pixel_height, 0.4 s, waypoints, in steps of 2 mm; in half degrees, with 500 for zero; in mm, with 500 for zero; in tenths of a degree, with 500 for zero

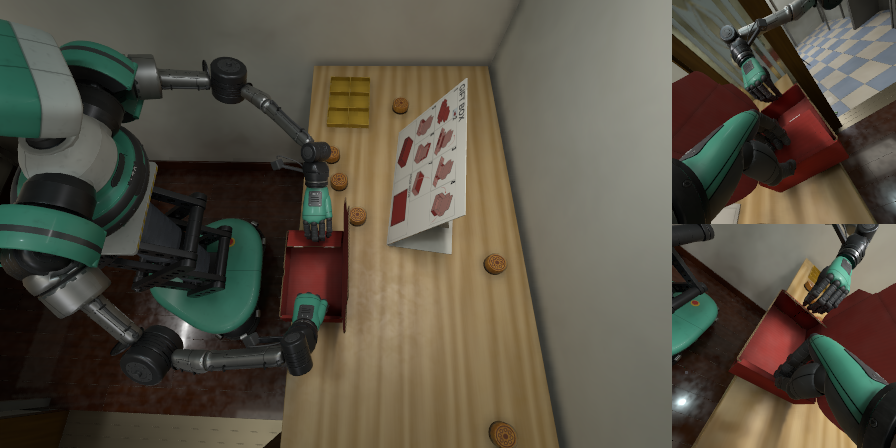R -102 899 140, 1 100 0, 7 0 100, 0, tips 14 39 125, 21 47 125, 4 48 124, -13 47 122, -28 49 109. L -92 884 367, -1 97 -22, 2 23 97, 24, tips 15 -27 124, 21 -65 125, 4 -67 125, -12 -69 121, -28 -71 109. Base. Camera 1758, -3 92 40, 100 3 0

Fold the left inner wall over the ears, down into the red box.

R306314426500500501500t502508498i499497499m500500500r500500500l500500500 L312232433510500500507t500501500i500495502m499495502r500501500l500501500 B500500500
